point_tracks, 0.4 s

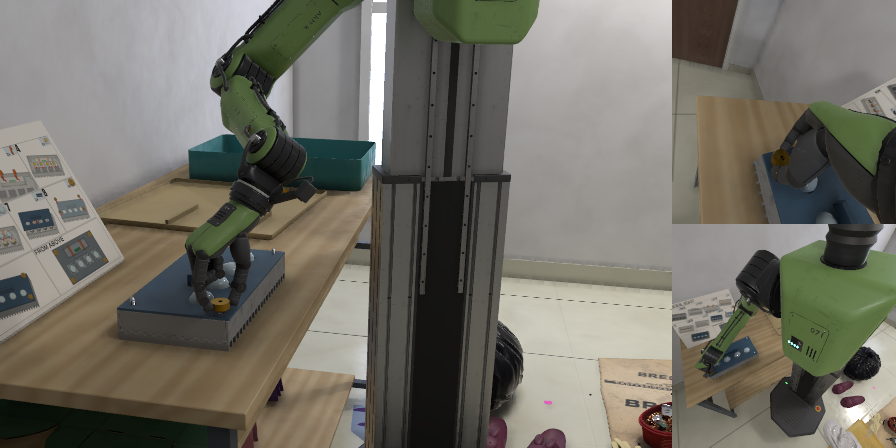R -164 108 999, -1 96 28, -81 15 -57, 13, tips 15 27 124, 15 66 125, 6 45 63, -10 43 56. Base. Camera 461, 2 -96 -28
0: (216.6, 217.6, 0.966)
1: (229.7, 296.4, 1.009)
2: (208.7, 301.4, 0.990)
3: (0.015, 0.027, 0.124)
4: (0.015, 0.066, 0.125)
5: (0.006, 0.045, 0.063)
6: (-0.010, 0.043, 0.056)
base: (0.000, 0.000, 0.000)

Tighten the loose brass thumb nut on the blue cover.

0: (216.4, 218.1, 0.966)
1: (228.5, 297.1, 1.007)
2: (209.7, 301.6, 0.991)
3: (-0.002, 0.031, 0.124)
4: (0.031, 0.062, 0.125)
5: (0.006, 0.045, 0.067)
6: (-0.010, 0.042, 0.060)
